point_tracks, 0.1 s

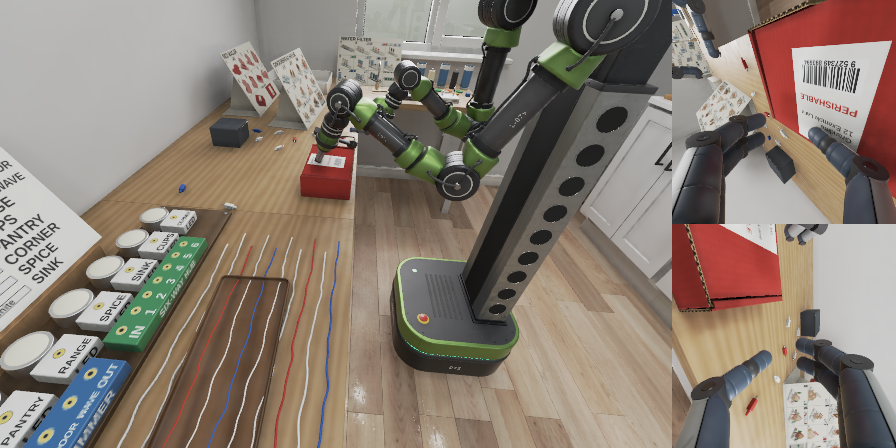R 54 -355 1059, -91 29 31, -42 -74 -53, 26, tips 0 -22 145, 12 21 147, -12 21 146. L -42 -250 955, -17 -3 98, -35 94 -3, 46, tips 0 36 146, 12 -28 147, -12 -28 146. Base. Camera 506, 4 -79 -62
0: (382.5, 108.6, 1.022)
1: (352.6, 128.3, 1.072)
2: (347.6, 116.5, 1.047)
3: (0.000, -0.022, 0.145)
4: (0.012, 0.021, 0.147)
5: (-0.012, 0.021, 0.146)
10: (327.5, 135.0, 0.837)
11: (318.3, 154.3, 0.954)
12: (325.6, 135.0, 0.956)
13: (0.000, 0.036, 0.146)
14: (0.012, -0.028, 0.147)
15: (-0.012, -0.028, 0.146)
base: (0.000, 0.000, 0.000)

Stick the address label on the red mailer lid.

0: (382.5, 108.5, 1.022)
1: (352.6, 128.1, 1.072)
2: (347.6, 116.3, 1.047)
3: (0.000, -0.021, 0.145)
5: (-0.012, 0.020, 0.146)
10: (334.8, 134.8, 0.832)
11: (324.8, 154.0, 0.949)
12: (332.1, 134.8, 0.951)
13: (0.000, 0.033, 0.146)
